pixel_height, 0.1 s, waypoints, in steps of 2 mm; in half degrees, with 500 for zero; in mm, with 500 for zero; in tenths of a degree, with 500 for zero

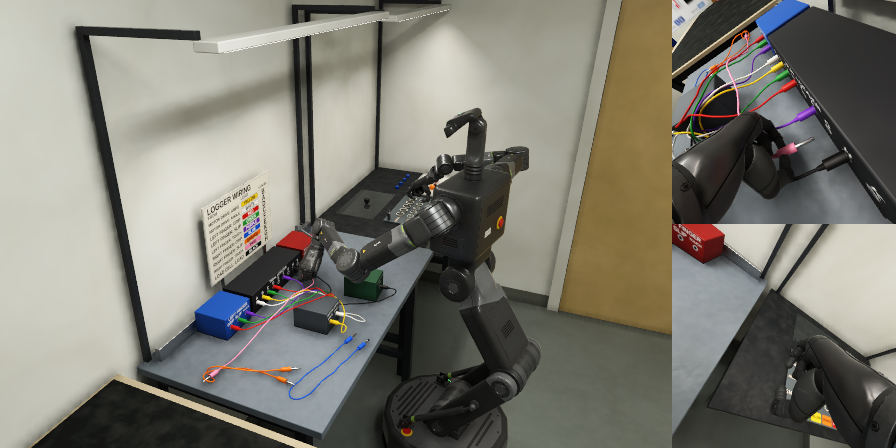R 375 948 2249, 0 100 0, -84 0 54, 16, tips 17 25 106, 17 69 107, 6 44 74, -10 40 66, -22 39 60. L -131 1101 1818, -10 98 18, 41 -12 91, 1, tips 17 -35 106, 19 -56 107, 7 -45 63, -10 -43 56, -22 -42 51. Base. Camera 1947, 0 43 90, 100 1 0

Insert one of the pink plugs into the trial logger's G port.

R418201500500500500501t500500500i500500500m500500501r500500500l500500500 L304278423501501501499t504478487i504520486m500501501r500500500l501501500
